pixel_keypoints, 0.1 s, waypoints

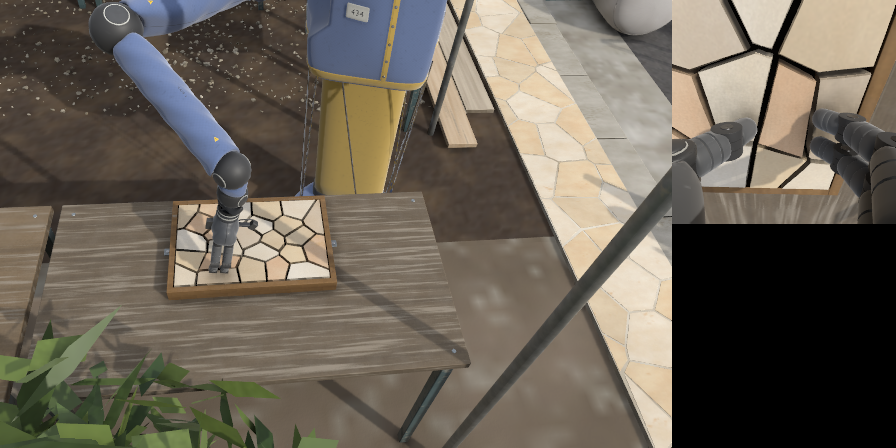R -332 89 1549, -29 63 72, 13 77 -62, 53, tips 0 -38 176, 15 37 177, -15 38 178. Base. Camera 1369, 9 -61 -79

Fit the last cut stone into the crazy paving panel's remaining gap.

R388507499382528501382563498t500499500i500504501m500501500 B500500500
